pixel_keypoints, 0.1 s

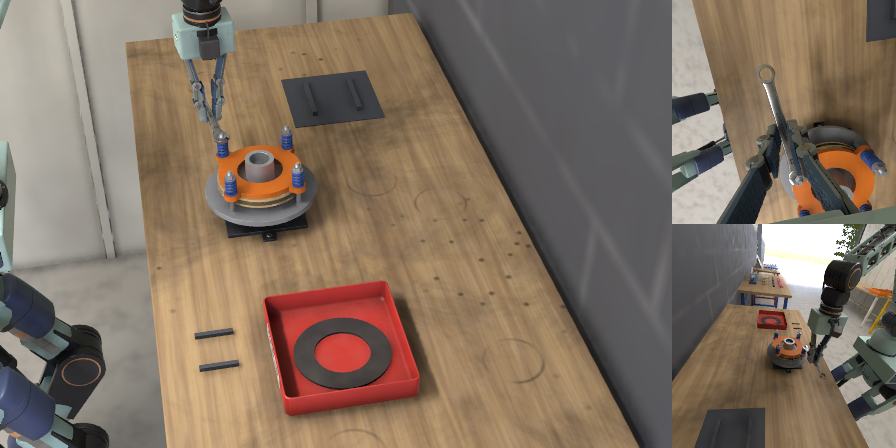R -226 -205 1996, -1 78 63, 95 -19 25, 12. Base. Camera 1231, -1 -78 -63

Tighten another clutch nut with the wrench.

R375239501375328502385326500 B500500500
